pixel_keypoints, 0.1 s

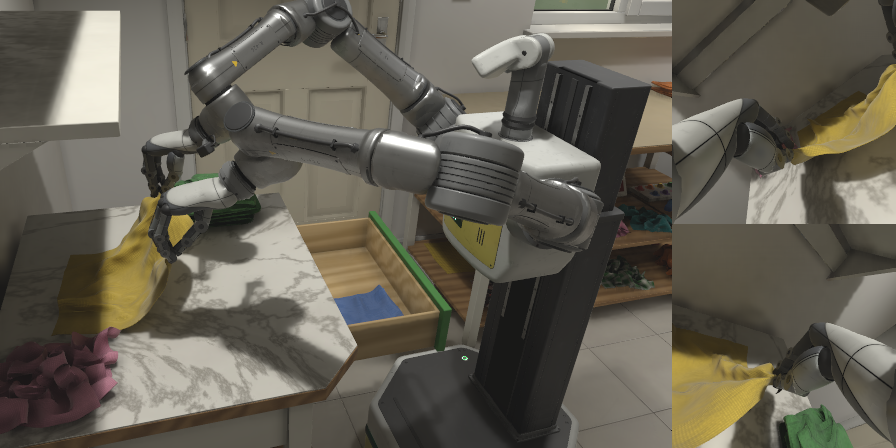R -349 -67 1152, -29 81 51, -93 -37 6, 0, tips 17 41 135, 24 54 136, 7 53 136, -11 52 132. L -264 40 962, -32 86 40, 91 16 37, 0, tips 18 -47 132, 25 -61 135, 6 -57 133, -11 -56 131. Base. Camera 1457, 5 -87 -49

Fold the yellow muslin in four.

R345352502338435502329429501t503524491i497487495m499495497r500500500 L372421502360520501348518500t501488495i498510496m500501500r500500500 B500500500
